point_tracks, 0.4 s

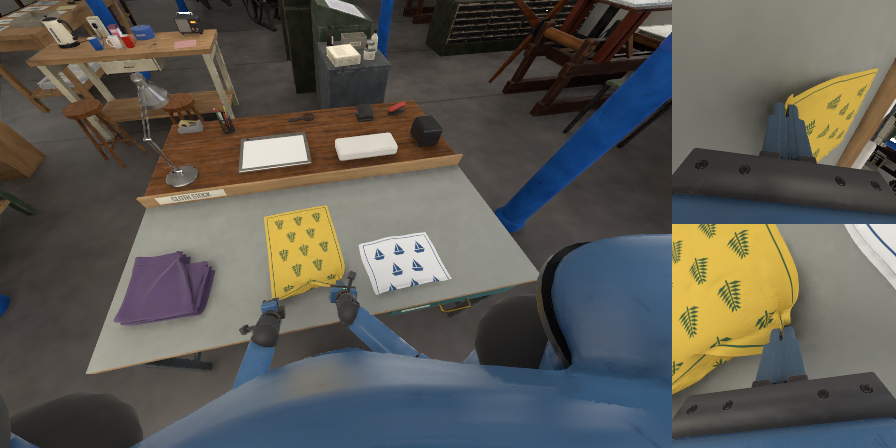R 12 245 913, -13 -12 98, 98 10 15, 2. L -236 303 870, -14 -11 98, -15 -98 -13, 3. Base. Head -11 55. Camera 1751, 0 -57 -82
0: (343.0, 296.2, 0.795)
1: (335.3, 283.1, 0.911)
2: (340.7, 283.4, 0.915)
10: (269.5, 317.2, 0.752)
11: (273.6, 298.2, 0.869)
12: (274.7, 303.6, 0.872)
base: (0.000, 0.000, 0.000)
head: (-0.197, 0.962)

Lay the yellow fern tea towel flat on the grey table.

0: (343.7, 300.6, 0.805)
1: (336.3, 287.1, 0.922)
2: (341.1, 287.3, 0.924)
10: (270.9, 321.6, 0.762)
11: (274.8, 301.8, 0.879)
12: (276.0, 308.0, 0.882)
